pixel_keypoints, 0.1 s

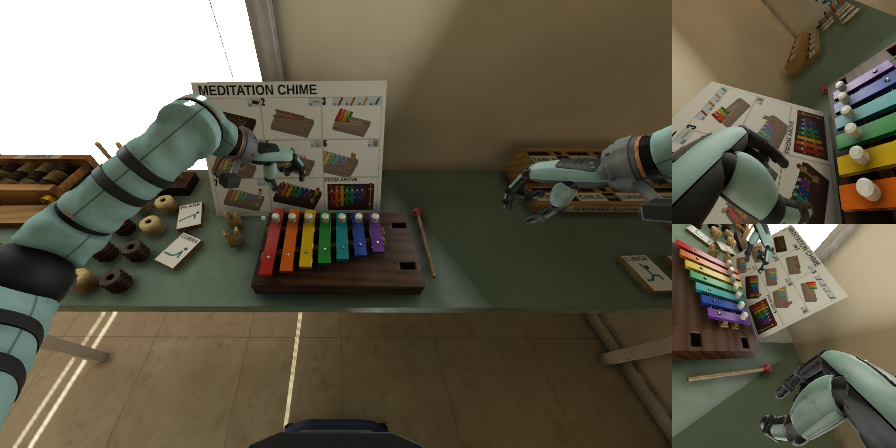R 303 -21 386, 0 64 77, -57 -63 53, 13, tips 13 21 105, 13 57 106, 5 37 62. L -99 -88 505, 12 55 83, -82 52 -23, 27, tips 13 -12 105, 13 -67 106, 5 -37 63. Base. Head 0 34. Camera 1234, 0 -64 -77

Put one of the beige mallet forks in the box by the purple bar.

R739382500693490497671469503t500500500i500500500m500500500 L417368508427447504450433501t500500500i500500500m500501500 B500500500 E500500
